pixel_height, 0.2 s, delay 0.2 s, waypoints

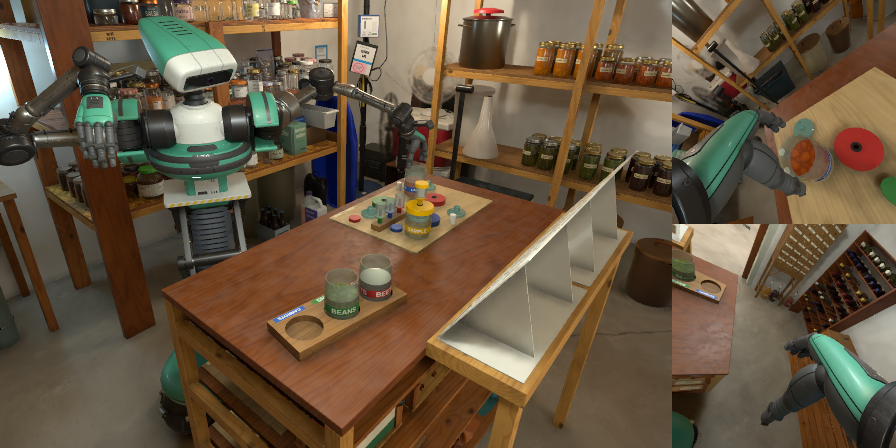R -527 327 1013, 0 100 0, 32 0 -95, 96, tips 15 -12 123, 21 106 124, 4 106 125, -13 107 122, -28 104 102. L 304 542 1609, 1 100 0, -62 1 -79, 92, tips 15 7 124, 24 -101 125, 7 -100 125, -10 -40 66, -21 -39 60. Base. Camera 686, 0 45 89, 100 0 0

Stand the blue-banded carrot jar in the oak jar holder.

R111154359500500500500 L415169112500500501488t500493500i500507500m500507500r500500499l500500499 B500500500
